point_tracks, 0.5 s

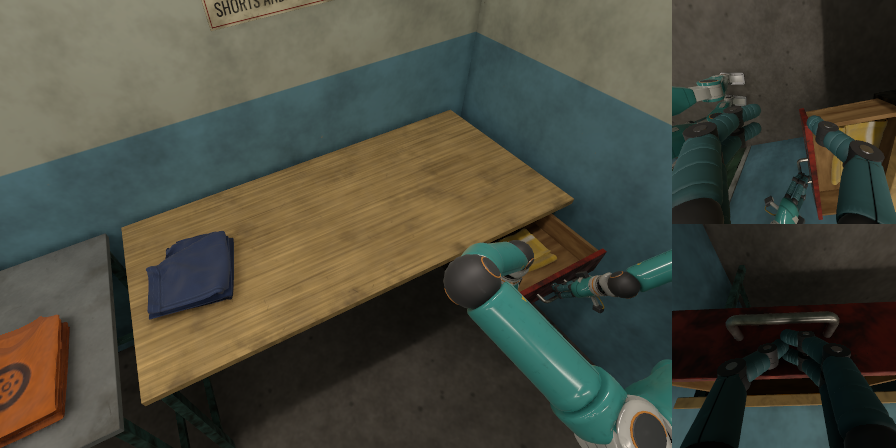R 741 211 1258, -18 19 96, -89 38 -24, 0, tips 0 -4 145, 12 4 146, -12 5 146. L 442 231 1060, 8 67 74, -19 -72 67, 51, tips 0 35 146, 12 -33 147, -12 -33 146. Base. Camera 1871, -8 -67 -73
0: (588.1, 285.3, 1.143)
1: (560.5, 285.3, 1.261)
2: (556.0, 287.8, 1.256)
3: (0.000, -0.004, 0.145)
4: (0.012, 0.004, 0.146)
5: (-0.012, 0.005, 0.146)
10: (503.7, 281.7, 0.971)
11: (487.2, 295.0, 1.084)
12: (499.2, 316.8, 1.036)
13: (0.000, 0.035, 0.146)
14: (0.012, -0.033, 0.147)
15: (-0.012, -0.033, 0.146)
base: (0.000, 0.000, 0.000)

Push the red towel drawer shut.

0: (572.6, 273.5, 1.181)
1: (545.6, 270.6, 1.300)
2: (541.2, 273.0, 1.295)
3: (0.000, -0.002, 0.144)
4: (0.012, 0.003, 0.145)
5: (-0.012, 0.004, 0.146)
10: (503.5, 281.7, 0.972)
11: (487.1, 294.9, 1.084)
12: (499.1, 316.8, 1.036)
14: (0.012, -0.034, 0.147)
15: (-0.012, -0.034, 0.146)
